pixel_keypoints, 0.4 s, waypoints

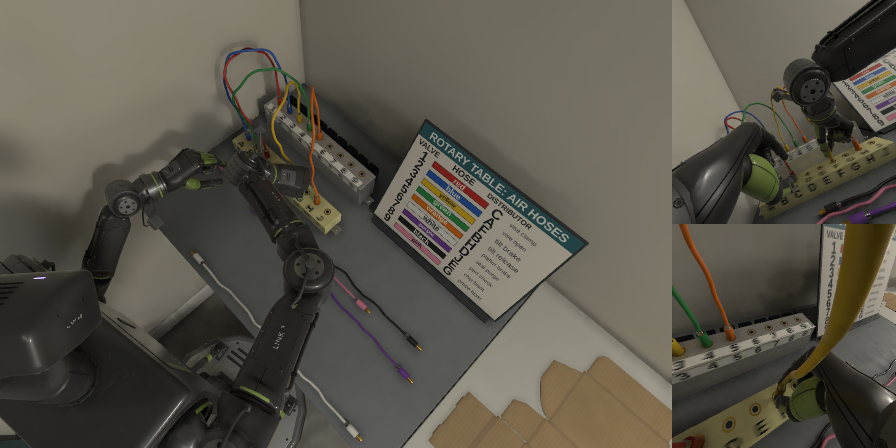R -106 -121 1108, -7 -1 100, 99 11 7, 1, tips 14 36 124, 16 60 125, 6 45 63, -10 43 56, -22 42 51. L -275 -119 1022, 62 3 78, -52 76 39, 13, tips 15 -27 124, 15 -67 125, 7 -44 74, -10 -40 66, -21 -39 59. Base. Camera 1034, 1 -42 -91

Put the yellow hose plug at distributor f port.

R459423508458430507463430507t502517494i502485494m500499501r501499500l501499501 L340415500382434501388415498t500500500i500500500m500500500r500499500l501500500 B500500500
